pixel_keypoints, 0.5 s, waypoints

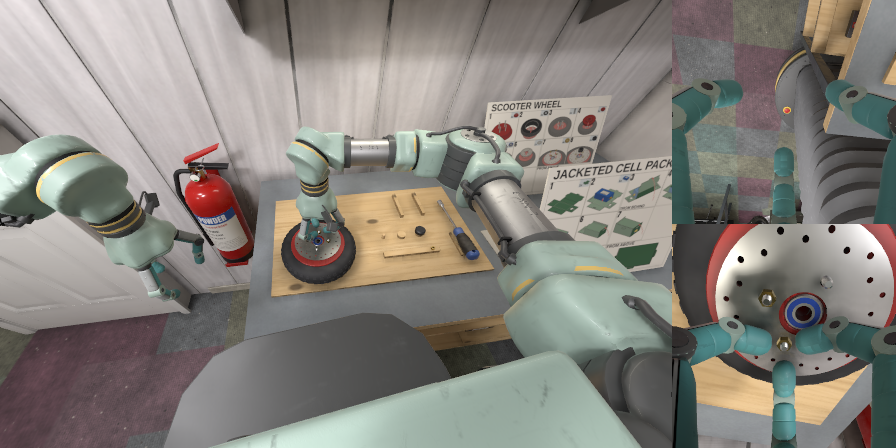R -45 19 621, 0 64 77, -100 -7 6, 21, tips 0 -19 132, 16 9 133, -16 9 133. L -315 95 463, 0 64 76, 70 -54 46, 70, tips 0 43 147, 37 -21 147, -37 -21 147. Base. Head -13 49. Camera 564, 0 -65 -76

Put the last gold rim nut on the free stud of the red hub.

R478446458491500464473497465t500500501i501499500m500500500 L302515500364549503315595497i500500500m500500500 B500500500
